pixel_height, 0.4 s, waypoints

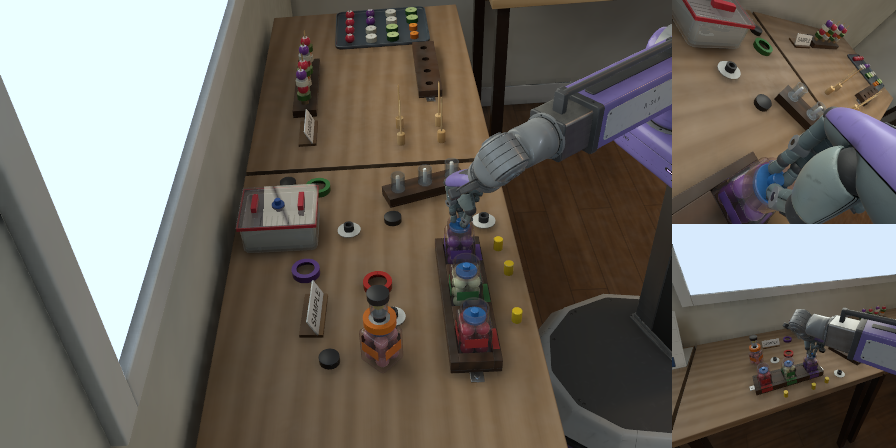R 160 950 1139, 1 100 -2, -41 3 91, 6, tips 14 37 121, 24 58 122, 6 56 123, -8 29 64, -17 31 56. Base. Camera 1071, -5 64 77, 100 9 0

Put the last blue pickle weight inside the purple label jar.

R459217122500500500503t500498500i500501500m500501500r500500500l500500500
